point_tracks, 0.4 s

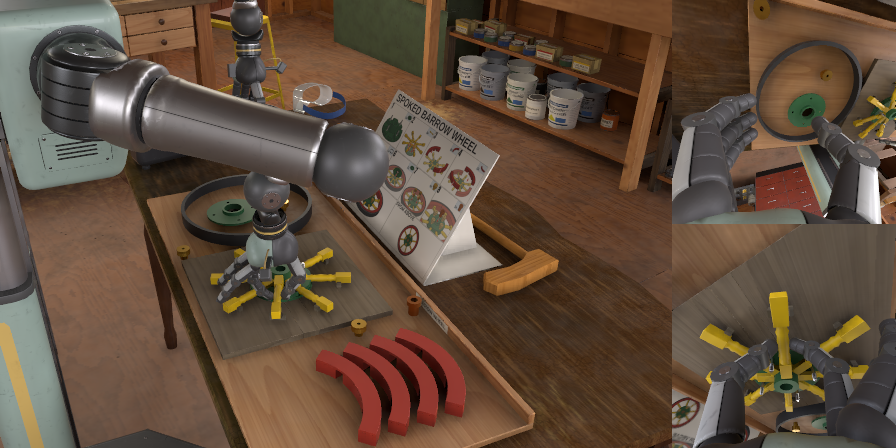R -111 127 1323, 2 80 61, -100 3 0, 11, tips 0 -16 145, 23 100 130, 0 13 147, -23 103 128. L -203 -258 1728, 3 96 27, 43 23 -87, 64, tips 0 42 145, 23 -39 147, 0 -39 147, -23 -39 147. Base. Camera 1587, 0 -87 -49
0: (270.8, 241.1, 1.250)
1: (284.1, 291.1, 1.323)
2: (267.4, 291.5, 1.323)
3: (0.000, -0.016, 0.145)
4: (0.023, 0.100, 0.130)
5: (0.000, 0.013, 0.147)
6: (-0.023, 0.103, 0.128)
10: (248.6, 66.6, 1.695)
11: (257.6, 118.8, 1.691)
12: (246.1, 115.3, 1.764)
13: (0.000, 0.042, 0.145)
14: (0.023, -0.039, 0.147)
15: (0.000, -0.039, 0.147)
16: (-0.023, -0.039, 0.147)
base: (0.000, 0.000, 0.000)

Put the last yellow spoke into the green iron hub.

0: (272.1, 244.0, 1.252)
1: (281.3, 293.7, 1.326)
2: (270.6, 293.7, 1.326)
3: (0.000, -0.013, 0.144)
5: (0.000, 0.007, 0.145)
6: (-0.023, 0.104, 0.128)
